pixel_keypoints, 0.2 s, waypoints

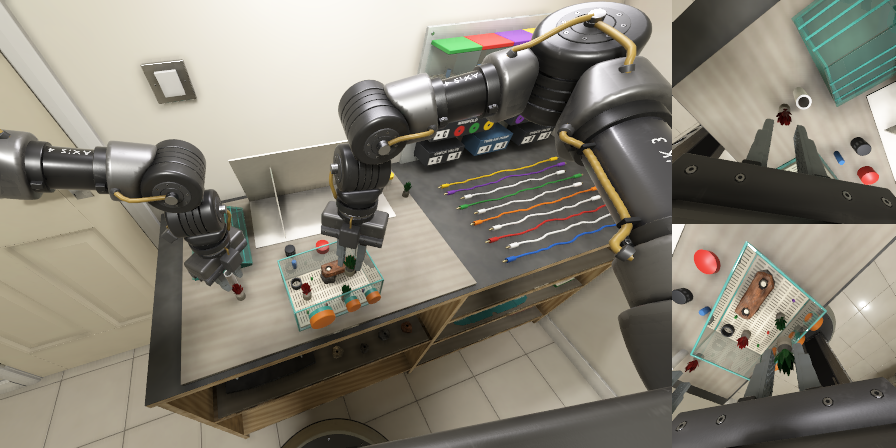R 28 74 562, -5 78 63, 96 22 -20, 24. L -229 120 620, 0 66 75, 45 -67 59, 27. Base. Head -9 49. Camera 1464, 0 -66 -75

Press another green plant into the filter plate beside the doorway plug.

R486498464479568466489572473 L378532499402569500388594499
